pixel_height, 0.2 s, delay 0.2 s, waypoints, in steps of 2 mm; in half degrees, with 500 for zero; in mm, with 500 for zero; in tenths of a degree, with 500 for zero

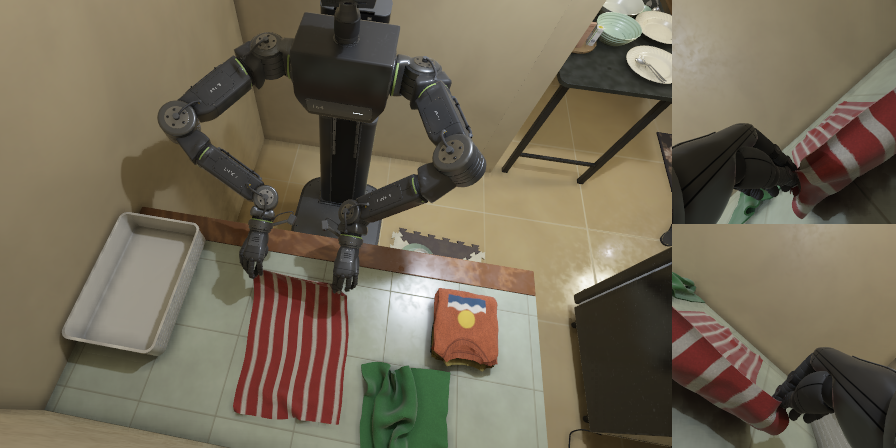R -188 952 345, -9 87 -49, -16 -50 -85, 0, tips 5 45 102, 17 36 103, 1 48 108, -11 38 102, -23 40 92. L 26 953 306, -9 87 -49, 15 50 85, 0, tips 14 -37 105, 19 -47 107, 5 -34 102, -11 -38 103, -24 -40 91. Base. Camera 1909, 2 89 46, 100 -2 0

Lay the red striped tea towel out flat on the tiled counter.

R261269472500500500500t512530482i498485491m503483491r500501500l500500500 L338283472500500500500t504460476i496528486m499503498r500500500l500500500 B500500500
